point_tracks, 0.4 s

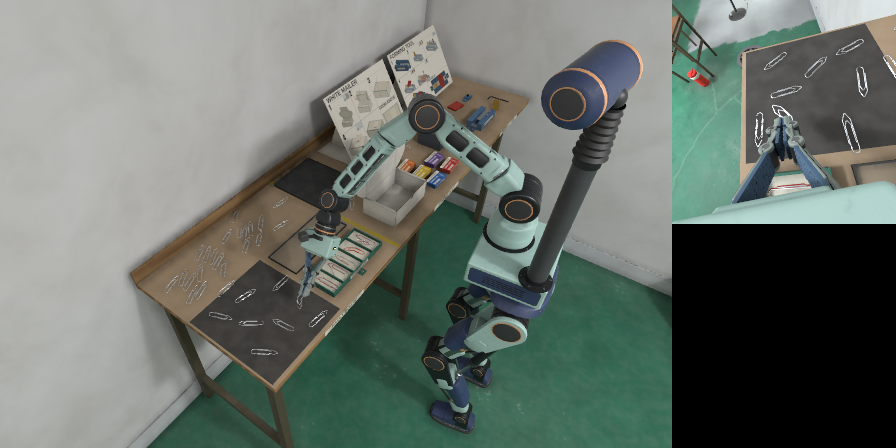R -92 196 1402, -31 94 17, -85 -35 39, 0. Base. Camera 1186, -2 -71 -70
0: (316.4, 251.4, 1.381)
1: (307.0, 289.9, 1.398)
2: (301.5, 287.1, 1.406)
base: (0.000, 0.000, 0.000)

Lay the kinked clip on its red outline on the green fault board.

0: (331.5, 245.0, 1.393)
1: (316.1, 280.4, 1.418)
2: (311.9, 276.6, 1.429)
